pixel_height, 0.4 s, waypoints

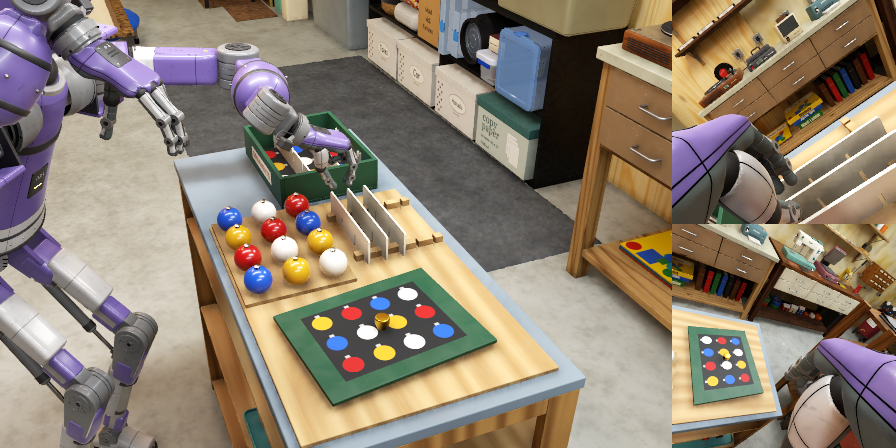R -278 417 905, 0 100 0, 96 0 -29, 96, tips 15 -12 123, 21 106 124, 4 106 125, -13 107 122. L -8 702 1286, 17 98 7, -92 18 -34, 15, tips 15 -32 125, 24 -62 126, 6 -62 126, -10 -40 66. Base. Camera 825, -1 53 85, 100 2 0

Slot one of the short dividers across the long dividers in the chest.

R142135408500500500500 L347200097500500498501t500500500i500500500m500500500r500500500 B500500500
